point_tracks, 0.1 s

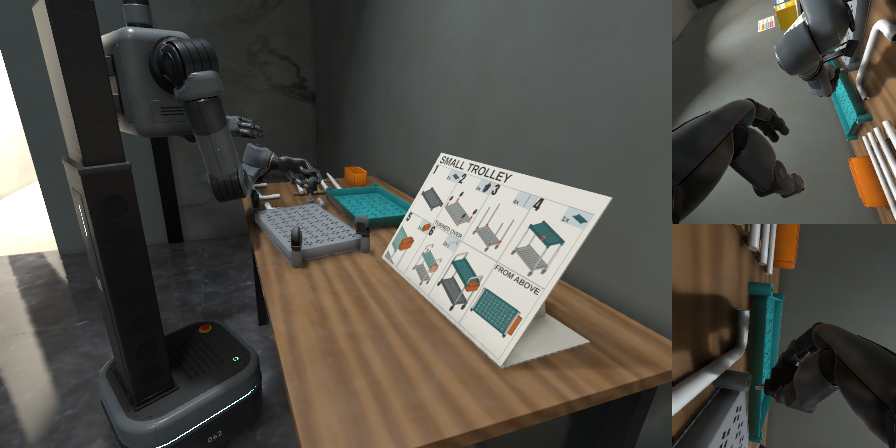R -88 -136 1291, 64 70 -32, 71 -38 59, 23, tips 12 28 123, 25 61 125, 6 75 124, -14 43 56. L -311 -348 1429, 86 15 49, -49 -2 87, 61, tips 17 -8 123, 27 -85 125, 6 -86 125, -13 -40 66. Base. Camera 413, 0 -94 -35
0: (289.6, 162.4, 1.329)
1: (305.3, 186.4, 1.278)
2: (314.5, 182.6, 1.303)
3: (0.012, 0.028, 0.123)
4: (0.025, 0.061, 0.125)
5: (0.006, 0.075, 0.124)
6: (-0.014, 0.043, 0.056)
10: (224.2, 125.0, 1.370)
11: (252.2, 135.7, 1.464)
12: (258.4, 131.6, 1.393)
13: (0.017, -0.008, 0.123)
14: (0.027, -0.085, 0.125)
15: (0.006, -0.086, 0.125)
16: (-0.013, -0.040, 0.066)
base: (0.000, 0.000, 0.000)

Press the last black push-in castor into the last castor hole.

0: (289.1, 162.6, 1.327)
1: (306.8, 186.2, 1.283)
2: (312.8, 183.4, 1.299)
3: (0.016, 0.052, 0.115)
4: (0.024, 0.046, 0.119)
5: (0.006, 0.064, 0.121)
10: (224.3, 125.0, 1.370)
11: (252.2, 135.8, 1.464)
12: (258.5, 131.7, 1.393)
